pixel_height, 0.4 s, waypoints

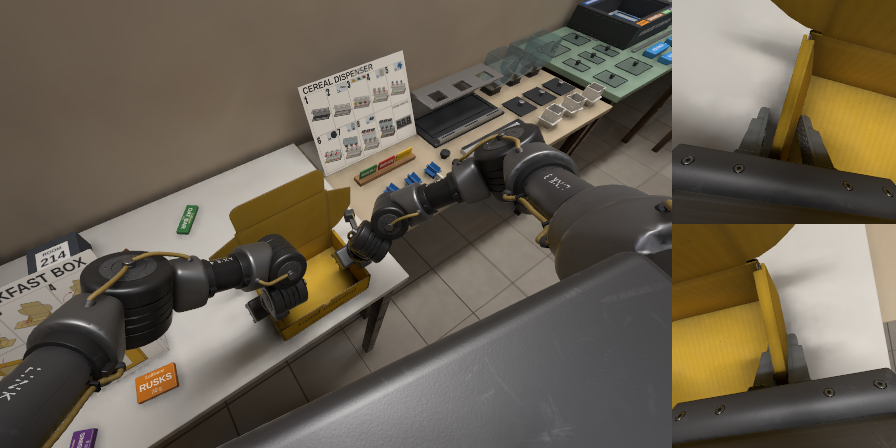R 27 772 441, -23 91 34, 83 0 56, 9. L -177 773 302, -36 91 22, 78 16 61, 35. Base. Camera 801, 0 81 58, 100 0 0

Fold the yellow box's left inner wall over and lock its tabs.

R345256027500500499497 L266308007502500500494 B500500500
